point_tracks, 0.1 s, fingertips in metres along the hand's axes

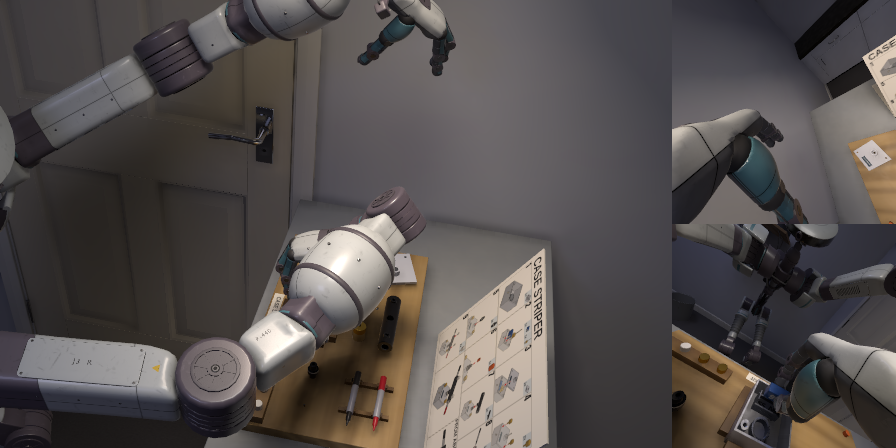R -64 127 1518, -25 74 63, -95 -32 -1, 12, tips 21 42 153, 34 74 155, 9 75 154. L 123 -301 1469, -27 52 81, -95 -4 -30, 119, tips 21 14 152, 30 -130 154, 6 -130 154. Base. Camera 1157, 6 -78 -63
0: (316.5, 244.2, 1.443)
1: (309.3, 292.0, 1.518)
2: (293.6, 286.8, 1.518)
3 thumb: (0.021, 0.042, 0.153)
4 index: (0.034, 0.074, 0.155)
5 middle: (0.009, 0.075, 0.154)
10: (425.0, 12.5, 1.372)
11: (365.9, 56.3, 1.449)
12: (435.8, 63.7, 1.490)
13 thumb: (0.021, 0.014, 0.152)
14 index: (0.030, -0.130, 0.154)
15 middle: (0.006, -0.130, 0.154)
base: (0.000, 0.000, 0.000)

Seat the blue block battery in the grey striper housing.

0: (318.7, 249.7, 1.450)
1: (306.9, 295.5, 1.526)
2: (297.1, 292.0, 1.525)
3 thumb: (0.023, 0.060, 0.148)
4 index: (0.032, 0.065, 0.152)
5 middle: (0.008, 0.066, 0.151)
10: (425.2, 12.7, 1.372)
11: (366.1, 56.5, 1.449)
12: (436.0, 63.9, 1.490)
13 thumb: (0.021, 0.013, 0.152)
